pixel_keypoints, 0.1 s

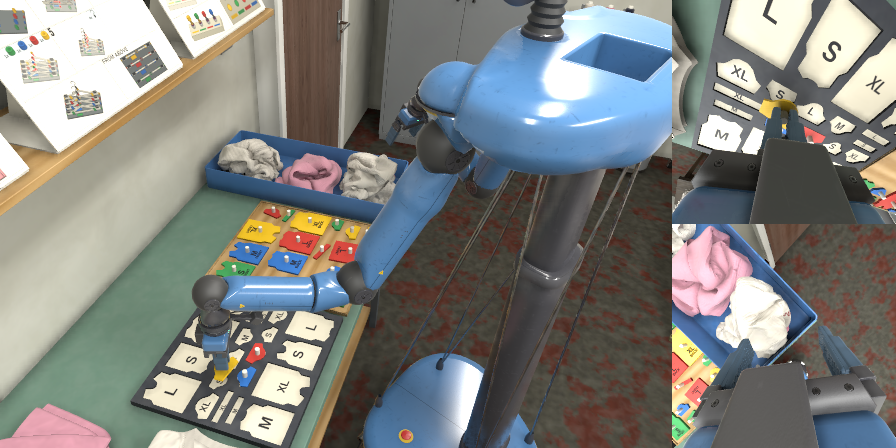R 217 -291 1807, -28 50 82, 80 -35 49, 94. L -261 317 1259, -2 79 62, -2 -62 79, 11. Base. Camera 1105, 2 -79 -62

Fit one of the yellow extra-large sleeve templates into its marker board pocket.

R578331500 L367675471374722469373734475
